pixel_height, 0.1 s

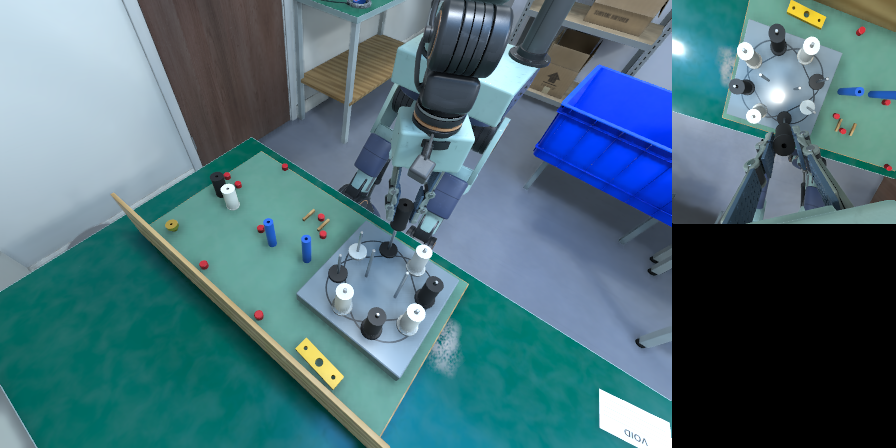R 144 414 343, 0 100 0, -100 0 9, 29. Base. Camera 589, 5 80 60, 100 -6 0

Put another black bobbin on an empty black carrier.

R401211171500500500471 B500500500
